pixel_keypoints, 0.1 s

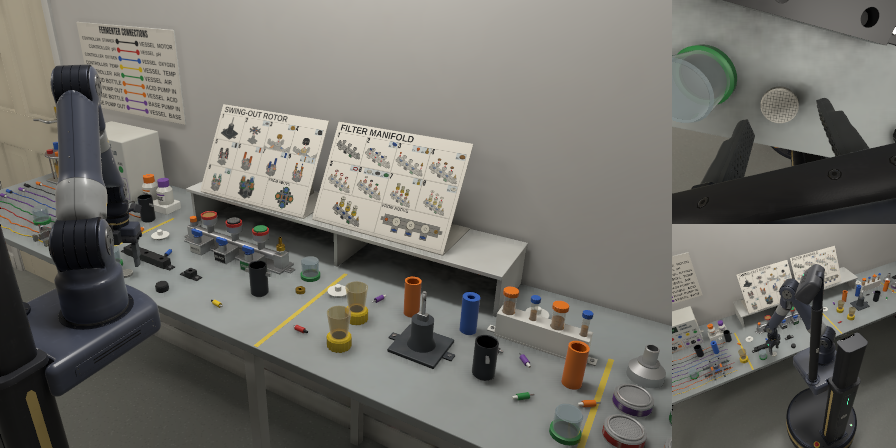R -614 110 1668, 1 90 43, 100 1 -5, 63. Base. Camera 853, -1 -90 -43

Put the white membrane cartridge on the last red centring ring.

R282506505
